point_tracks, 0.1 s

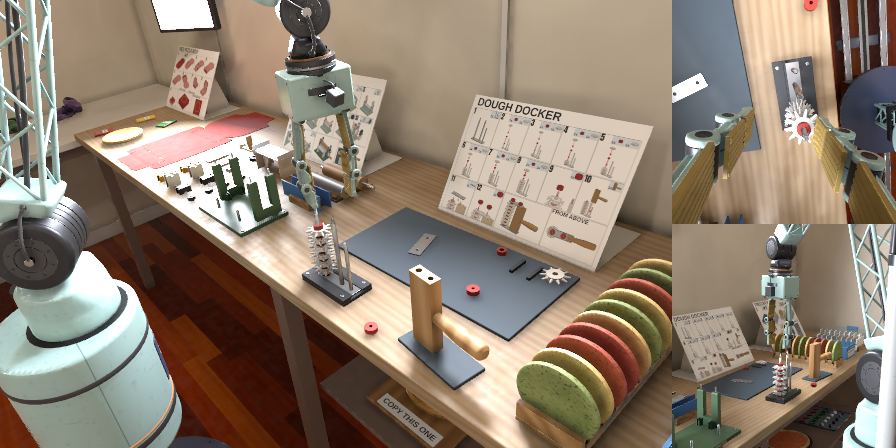R -11 -70 1028, 13 86 50, -91 30 -27, 70. Camera 672, -13 -86 -50
0: (320.6, 131.3, 0.968)
1: (349.9, 181.7, 1.040)
2: (308.7, 194.5, 1.016)

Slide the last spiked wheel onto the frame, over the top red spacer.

0: (348.9, 127.5, 0.955)
1: (376.0, 179.0, 1.027)
2: (335.1, 191.9, 1.001)
